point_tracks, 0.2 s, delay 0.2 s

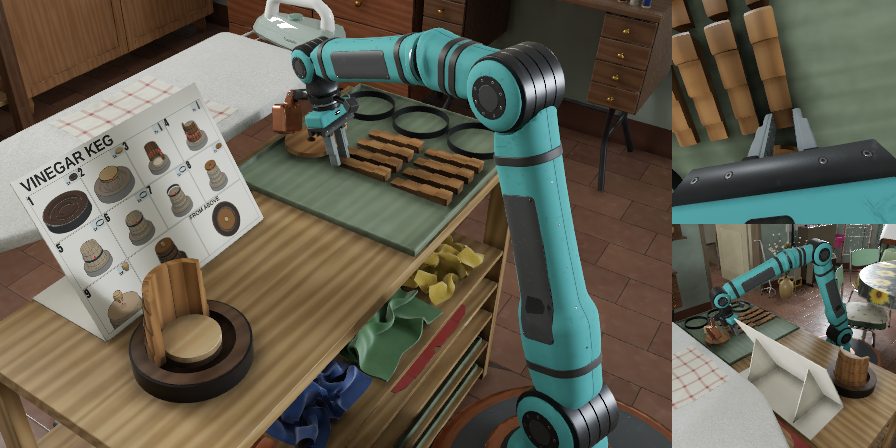R 8 -149 1723, 23 86 45, -56 49 -66, 25. Camera 938, 0 -80 -60
0: (326.2, 105.6, 1.669)
1: (344.3, 151.5, 1.738)
2: (332.9, 160.3, 1.708)

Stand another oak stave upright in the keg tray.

0: (327.6, 77.8, 1.610)
1: (338.8, 127.8, 1.681)
2: (330.5, 134.0, 1.657)
